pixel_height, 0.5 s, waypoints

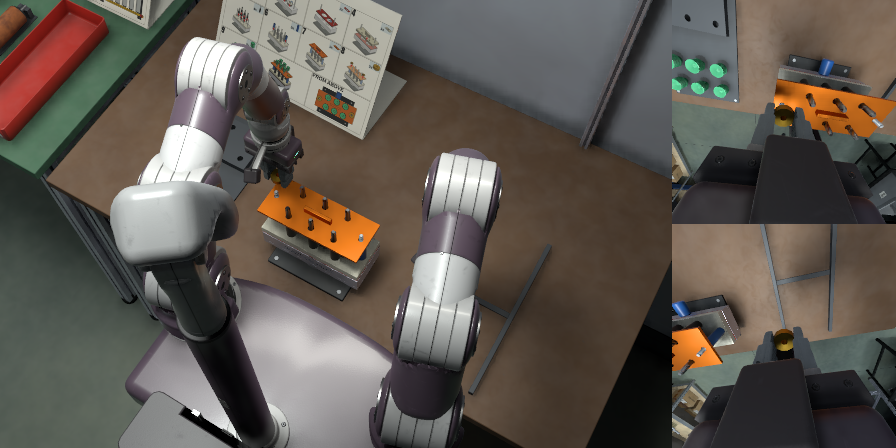R 157 1354 634, 0 100 0, 86 0 -51, 27. L -150 1348 807, 0 100 -1, 86 0 -51, 27. Base. Camera 1573, -3 89 46, 100 3 0

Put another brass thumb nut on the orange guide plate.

R393233217500500500473 L277178214500500500473 B500500500
